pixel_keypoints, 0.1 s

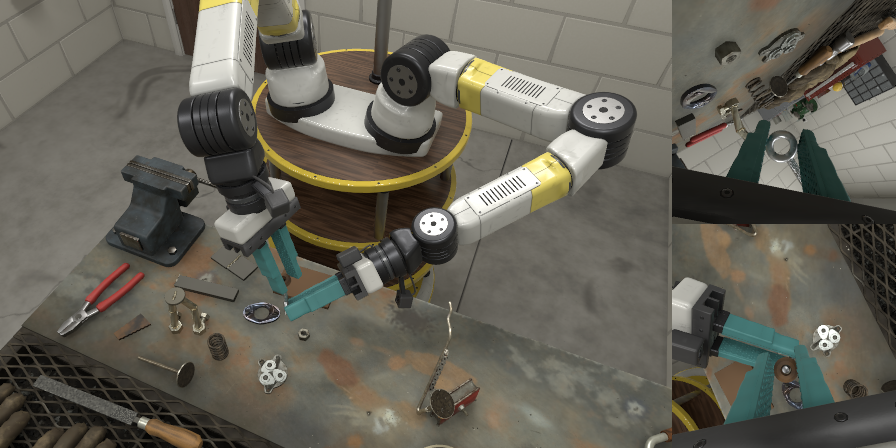R -76 80 774, 25 77 59, -59 60 -54, 24. L -69 137 841, -89 45 -6, 10 7 -99, 30. Camera 1722, 0 -65 -76

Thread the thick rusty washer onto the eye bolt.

R422484499453571491444583507 L522573499457625516457621481
